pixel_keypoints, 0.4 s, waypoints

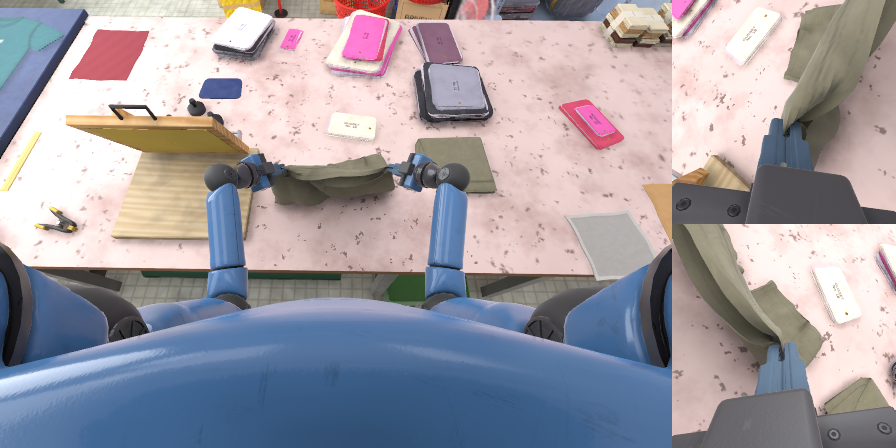R 176 -169 850, -47 -27 84, 34 -93 -11, 3. L -172 -168 850, 46 -27 85, 34 93 11, 4. Base. Head 0 66. Camera 984, 0 -41 -91

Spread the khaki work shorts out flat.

R582461528553459527555453530 L418460528447463527443448529 B500500500
